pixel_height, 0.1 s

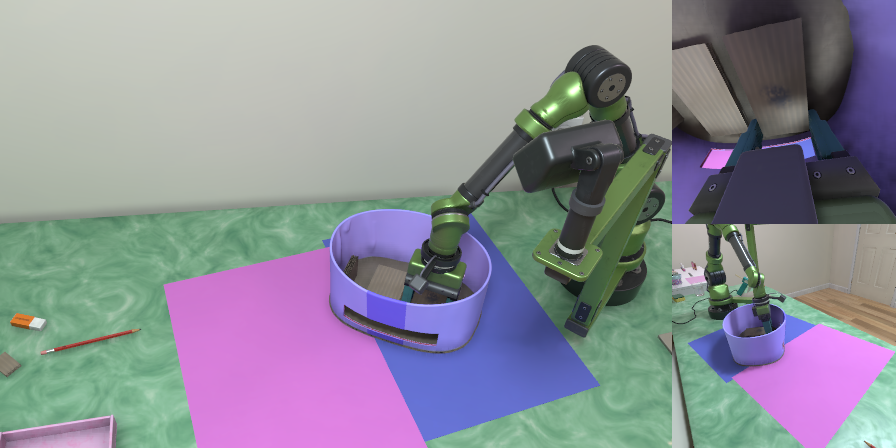R 189 932 784, -8 99 -12, 93 4 -36, 65. Camera 971, 2 67 74, 100 -2 0

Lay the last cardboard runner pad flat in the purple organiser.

R425316026500500500497
